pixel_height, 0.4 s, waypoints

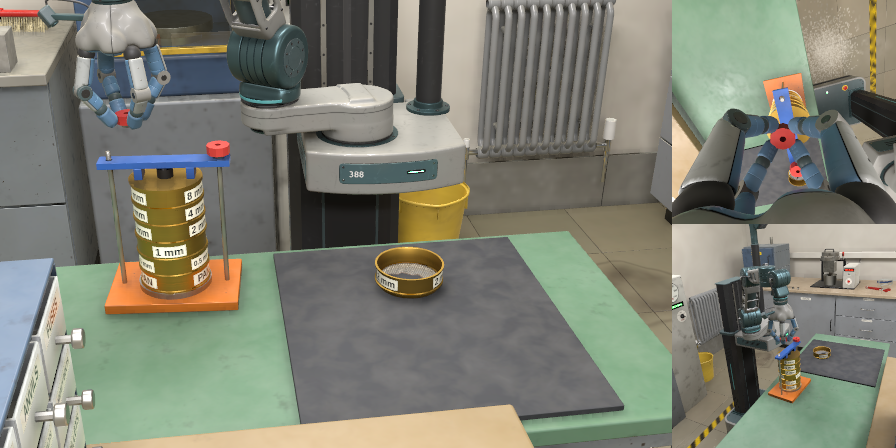R -300 408 1174, 0 100 0, 81 0 59, 27, tips 0 -23 157, 21 0 157, 0 23 157, -25 0 157. Base. Camera 707, 0 45 89, 100 0 0

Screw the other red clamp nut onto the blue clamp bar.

R102117289499487500486t500514494i478500488m500479489r522500490 B500500500
